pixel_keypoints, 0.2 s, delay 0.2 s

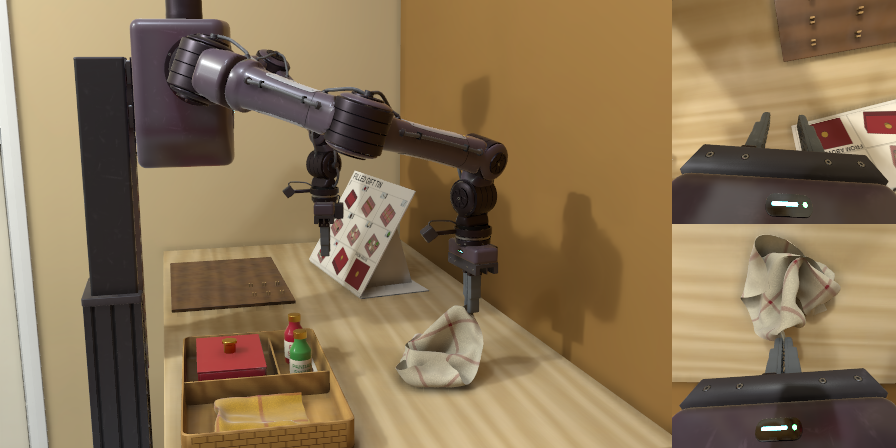R 255 153 1456, 2 98 20, -31 -18 93, 2. L -25 61 1889, 2 98 20, 4 -20 98, 39. Base. Camera 573, -1 -98 -20

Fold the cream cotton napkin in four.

R631484493634580493624575494 L488463500 B500500500
